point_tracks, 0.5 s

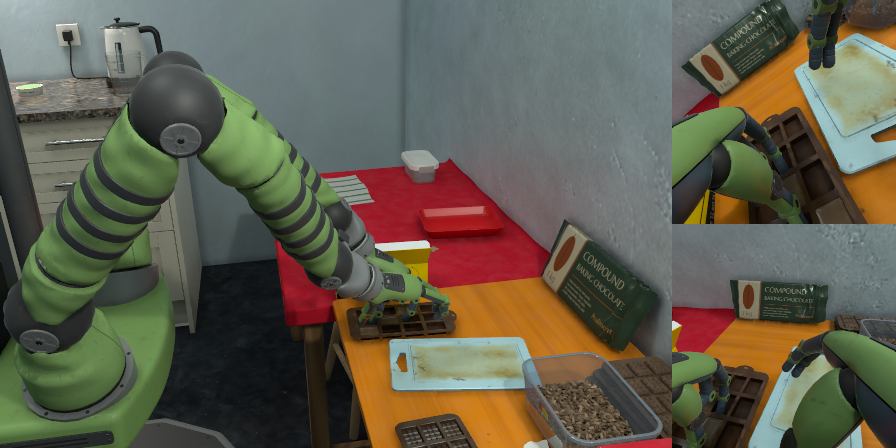R 116 168 1190, 10 59 80, 99 -13 -3, 118, tips 15 -28 141, 23 110 144, 6 110 144. L 107 189 1315, 4 92 40, -100 7 -6, 32, tips 15 -7 146, 15 -73 144, 6 -36 67. Camera 718, -4 -92 -40
0: (396.6, 280.6, 1.094)
1: (360.8, 319.2, 1.192)
2: (435.5, 309.7, 1.188)
3: (0.015, -0.028, 0.141)
4: (0.023, 0.110, 0.144)
5: (0.006, 0.110, 0.144)
10: (387.5, 263.6, 1.267)
11: (375.0, 317.3, 1.313)
12: (400.4, 315.4, 1.316)
13: (0.015, -0.007, 0.146)
14: (0.015, -0.073, 0.144)
15: (0.006, -0.036, 0.067)

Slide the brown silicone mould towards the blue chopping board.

0: (396.6, 280.5, 1.094)
1: (360.8, 319.1, 1.192)
2: (435.5, 309.7, 1.188)
10: (387.4, 263.9, 1.267)
11: (373.4, 317.7, 1.313)
12: (402.2, 315.5, 1.316)
13: (0.014, -0.003, 0.146)
14: (0.014, -0.077, 0.144)
15: (0.006, -0.036, 0.066)
